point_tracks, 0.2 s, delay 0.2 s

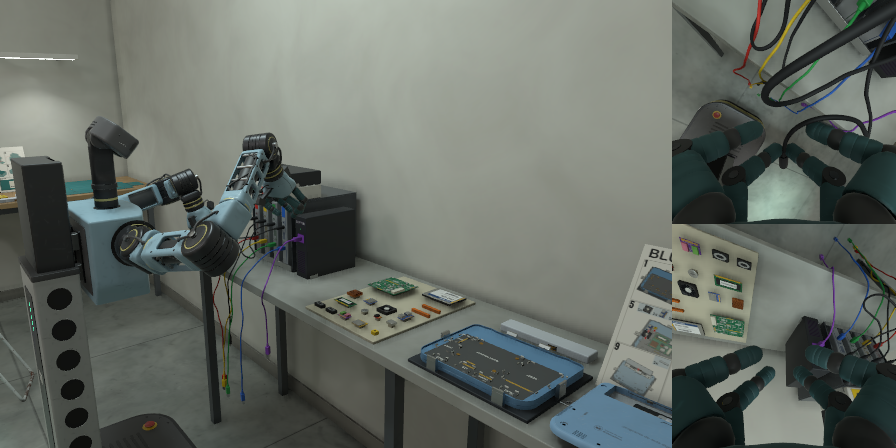R -121 -28 1410, 28 72 64, -85 -12 52, 36, tips 19 -26 111, 19 26 111, -19 18 131, -19 -18 131. L -384 72 1634, 32 89 31, 91 -20 -36, 37, tips 19 27 111, 19 -26 111, -19 -9 129, -19 9 129. Base. Camera 1324, -1 -97 -24
0: (274.3, 178.3, 1.334)
1: (298.7, 213.8, 1.396)
2: (281.9, 211.5, 1.425)
3: (0.019, -0.026, 0.111)
4: (0.019, 0.026, 0.111)
5: (-0.019, 0.018, 0.131)
6: (-0.019, -0.018, 0.131)
10: (196.6, 211.6, 1.596)
11: (219.6, 244.5, 1.623)
12: (204.6, 247.9, 1.644)
13: (0.019, 0.027, 0.111)
14: (0.019, -0.026, 0.111)
15: (-0.019, -0.009, 0.129)
16: (-0.019, 0.009, 0.129)
base: (0.000, 0.000, 0.000)

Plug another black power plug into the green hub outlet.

0: (274.2, 178.2, 1.334)
1: (298.7, 213.8, 1.395)
2: (281.8, 211.5, 1.424)
4: (0.019, 0.027, 0.111)
5: (-0.019, 0.019, 0.131)
6: (-0.019, -0.019, 0.130)
10: (194.4, 171.8, 1.591)
11: (213.2, 206.0, 1.644)
12: (194.9, 210.0, 1.635)
14: (0.019, -0.027, 0.111)
15: (-0.019, 0.010, 0.119)
16: (-0.019, -0.010, 0.118)
